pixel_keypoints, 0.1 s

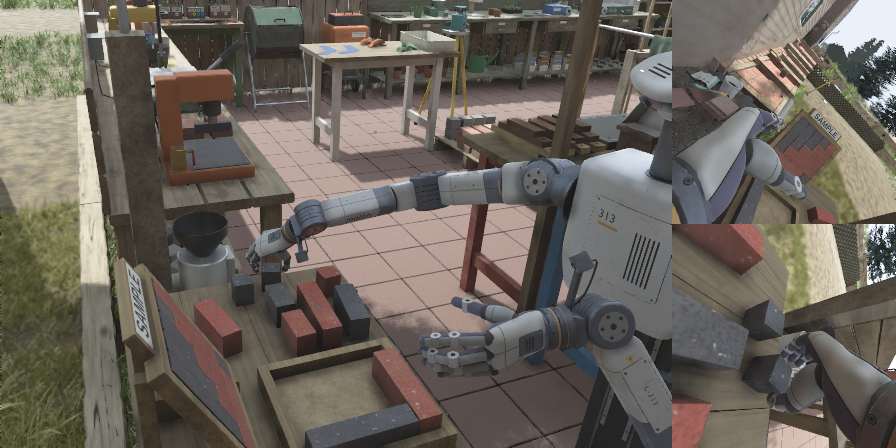R -175 117 1579, -5 63 77, -100 -2 -4, 61, tips 15 10 124, 21 85 125, 4 85 125, -12 84 122, -27 86 109. L 158 144 857, -84 -12 52, 52 -40 75, 96, tips 15 12 123, 21 -106 124, 4 -106 125, -13 -107 122, -28 -104 102. Base. Camera 887, 4 -89 -45

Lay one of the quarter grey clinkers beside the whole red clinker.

R433524500448565500422564501t500508500i500496500m500498500r500499500l500500500 L689672500
